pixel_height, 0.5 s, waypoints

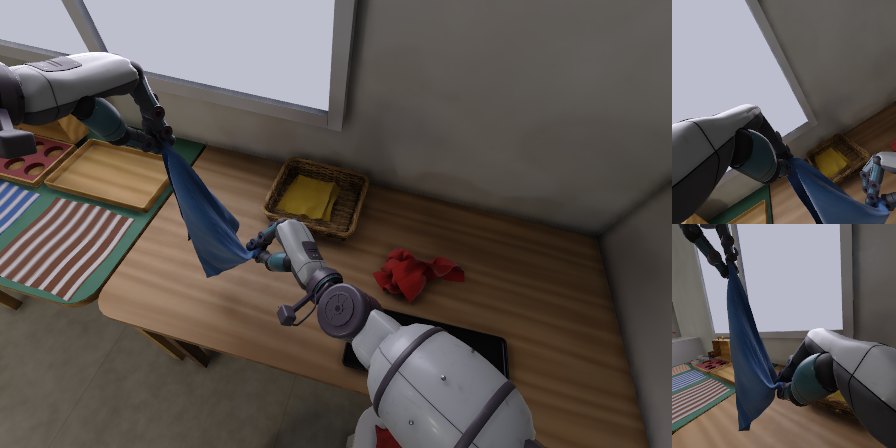R -117 572 337, -71 65 27, -2 -40 92, 0, tips 19 51 154, 30 63 155, 5 62 154. L -238 334 377, 19 95 26, -34 31 -89, 0, tips 20 -49 154, 31 -64 155, 6 -58 153. Base. Camera 777, 6 81 58, 100 -7 0

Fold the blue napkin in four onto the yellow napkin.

R253249200497503502501t504518494i499488496m500497499 L155136445500500500500t503482494i498514495m500502499 B500500500
